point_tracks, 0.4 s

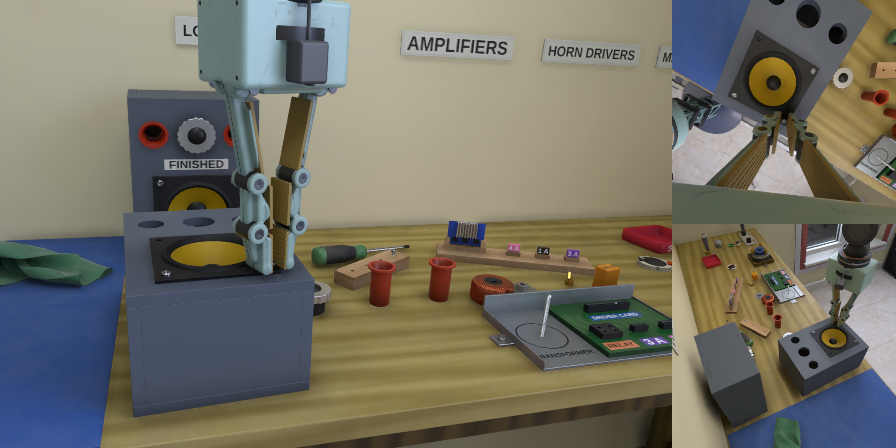R -68 23 597, -5 95 31, 76 -16 63, 14. Camera 369, 5 -95 -31
0: (271.8, 129.2, 0.560)
1: (255.6, 248.6, 0.586)
2: (282.7, 242.5, 0.608)

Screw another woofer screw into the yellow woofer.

0: (264.8, 128.3, 0.563)
1: (248.9, 247.1, 0.589)
2: (276.1, 241.1, 0.610)
